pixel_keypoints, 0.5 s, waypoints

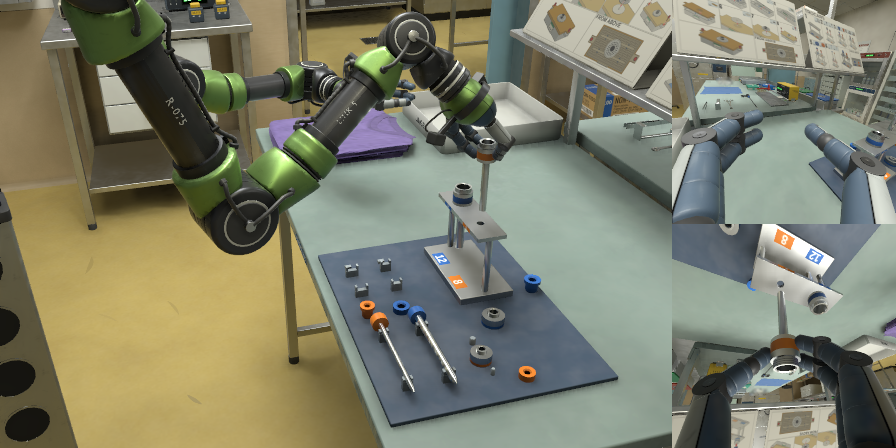R 243 -120 1115, 42 52 74, -68 -36 64, 23, tips 0 -20 144, 12 20 146, -12 20 146. L 145 -265 1442, 97 10 -22, -24 49 -84, 45, tips 0 32 145, 12 -31 146, -12 -31 146. Base. Camera 735, -2 -87 -50

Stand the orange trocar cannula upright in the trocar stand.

R626324504655399508641392500t500520492i500483494m500483494 L512304500565318498570300502t500499500i500500500m500500500 B500500500
